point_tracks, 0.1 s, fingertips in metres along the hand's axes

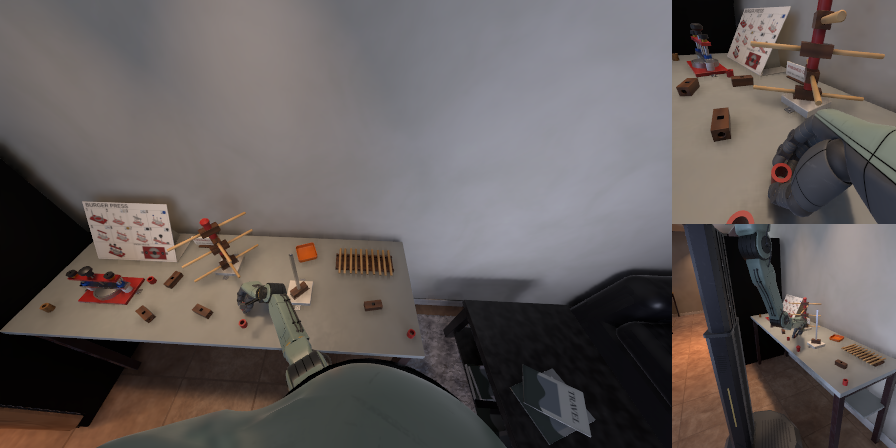R -399 354 972, -43 79 44, -51 -62 60, 21, tips 20 35 148, 31 74 150, 8 75 149, -14 51 68. Base. Head 23 46. Camera 968, 0 -70 -72
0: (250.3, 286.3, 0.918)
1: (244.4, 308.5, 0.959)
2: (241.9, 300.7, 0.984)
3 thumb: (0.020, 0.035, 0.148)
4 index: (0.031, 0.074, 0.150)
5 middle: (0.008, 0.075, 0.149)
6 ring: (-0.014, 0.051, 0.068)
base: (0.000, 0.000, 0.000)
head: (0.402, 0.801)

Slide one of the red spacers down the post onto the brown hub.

0: (250.4, 286.3, 0.919)
1: (243.9, 307.1, 0.964)
2: (242.3, 302.1, 0.980)
3 thumb: (0.021, 0.045, 0.146)
4 index: (0.030, 0.067, 0.148)
5 middle: (0.008, 0.071, 0.147)
head: (0.401, 0.800)
